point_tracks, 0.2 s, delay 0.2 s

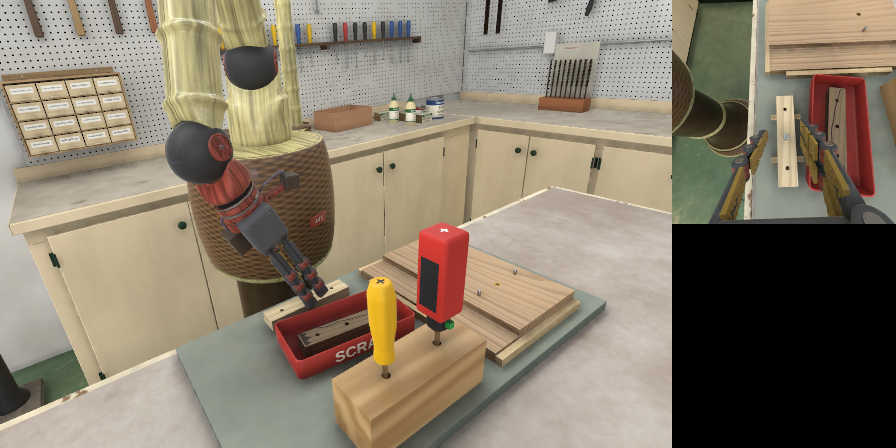R -57 101 663, 42 70 58, 57 29 -77, 52. Base. Camera 435, -7 -91 -41
0: (263.9, 234.4, 0.594)
1: (291.1, 274.3, 0.691)
2: (312.7, 291.7, 0.635)
base: (0.000, 0.000, 0.000)

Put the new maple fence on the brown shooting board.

0: (267.7, 245.3, 0.599)
1: (294.9, 283.6, 0.695)
2: (315.3, 301.1, 0.642)
